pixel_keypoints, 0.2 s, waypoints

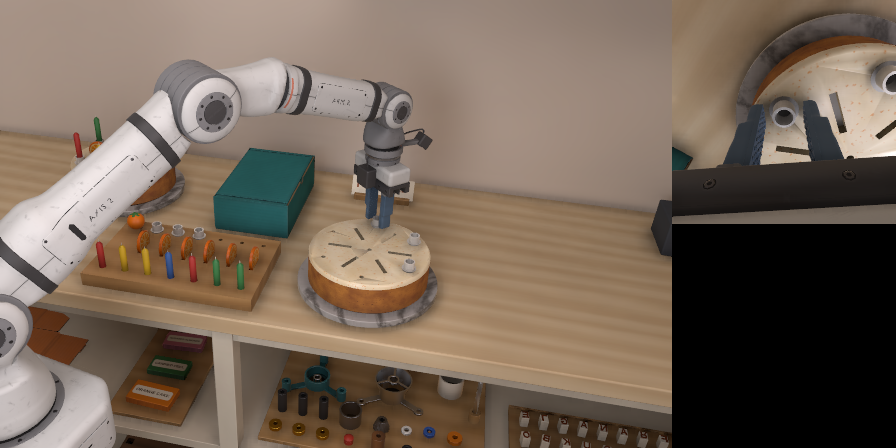R 80 -14 1298, -4 86 51, 55 45 -70, 32. Base. Camera 752, 4 -86 -52

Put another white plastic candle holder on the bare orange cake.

R546388491534466492550483492 B500500500
